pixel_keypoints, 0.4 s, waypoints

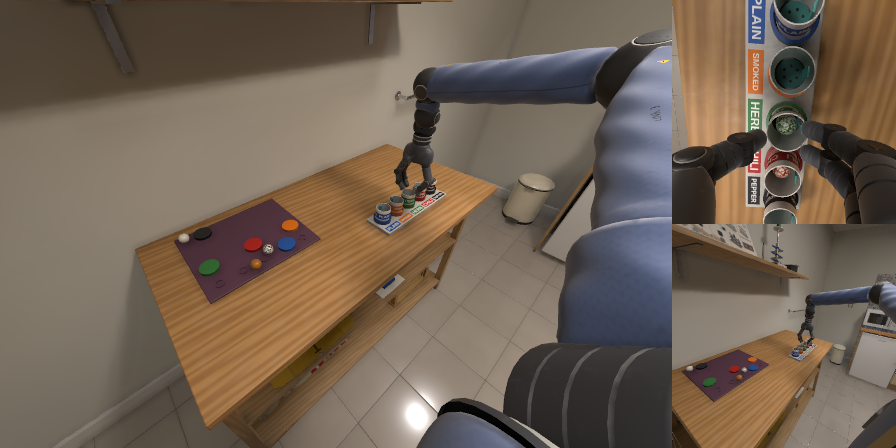R 288 -142 986, 0 76 65, -67 -49 56, 38, tips 0 -31 176, 15 29 178, -15 30 178. Base. Head -24 40. Camera 627, 0 -76 -64

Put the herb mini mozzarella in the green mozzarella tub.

R580400500582449495566438505t500491500i500509501m500509500 B500500500
